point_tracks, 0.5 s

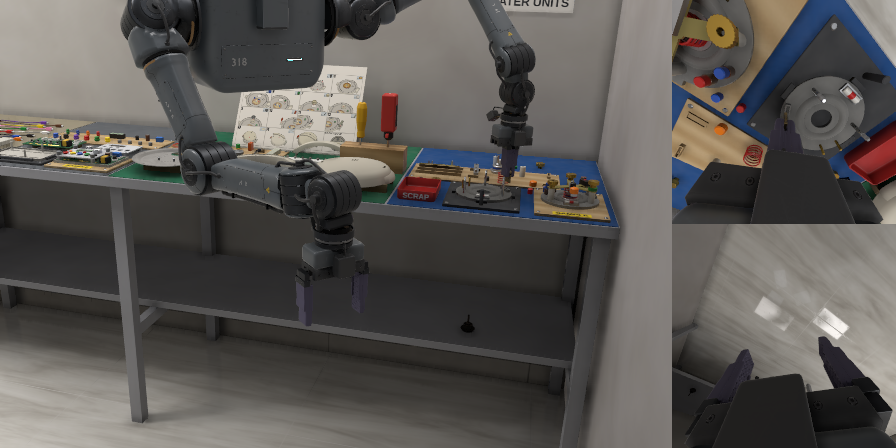R -6 148 1176, -2 94 33, -86 15 -48, 94. L 451 -138 1798, -2 94 34, -97 6 -23, 3. Base. Camera 531, 2 -94 -34
0: (332.6, 244.0, 1.136)
1: (359.4, 302.2, 1.203)
2: (301.8, 316.4, 1.149)
10: (511.9, 125.2, 1.758)
11: (502.9, 170.6, 1.796)
12: (510.9, 170.2, 1.801)
base: (0.000, 0.000, 0.000)

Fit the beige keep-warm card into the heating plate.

0: (332.6, 244.0, 1.136)
1: (359.4, 302.2, 1.204)
2: (301.9, 316.3, 1.149)
10: (510.6, 128.7, 1.757)
11: (502.1, 174.0, 1.795)
12: (509.0, 173.6, 1.800)
